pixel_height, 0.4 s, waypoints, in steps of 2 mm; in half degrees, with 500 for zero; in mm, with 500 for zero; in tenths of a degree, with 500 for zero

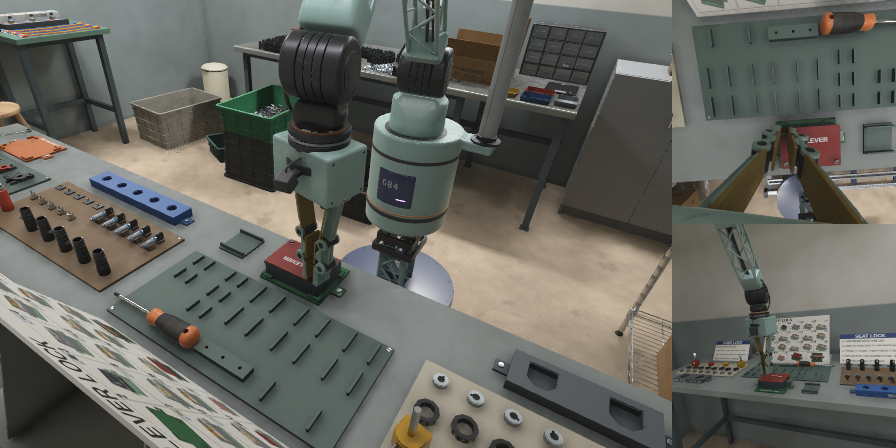R -12 469 553, 0 100 0, -72 0 69, 14. Base. Camera 1386, 3 56 83, 100 -5 0

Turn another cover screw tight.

R315268459500425500500 B500500500
